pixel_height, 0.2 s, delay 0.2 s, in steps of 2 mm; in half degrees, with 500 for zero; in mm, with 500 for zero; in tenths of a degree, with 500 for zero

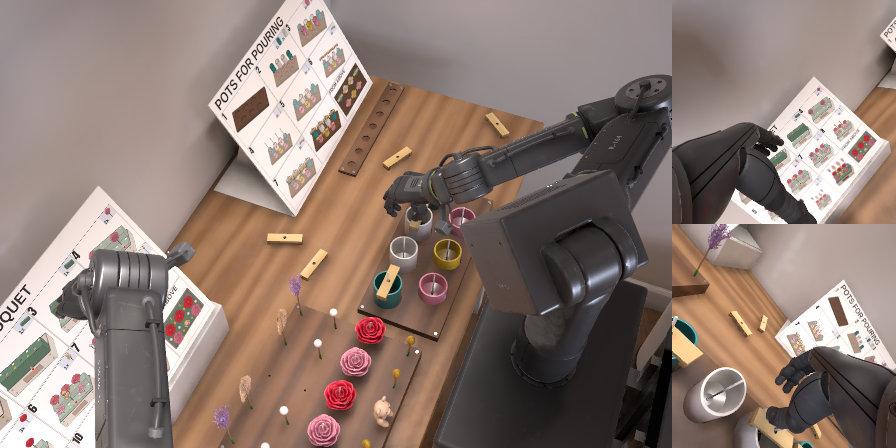R 85 1090 819, 1 99 17, -90 -6 43, 25, tips 12 20 104, 20 58 106, 5 57 105, -8 35 49, -18 35 45. L -303 781 439, 0 100 0, 83 0 -56, 81, tips 13 10 103, 18 -89 104, 3 -90 105, -11 -90 102, -24 -88 86. Base. Camera 1993, -3 81 59, 100 4 0

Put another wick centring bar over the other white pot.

R350236446475510509499t500501500i500499500m500500500r500499504l500499504 L113316606 B500500500
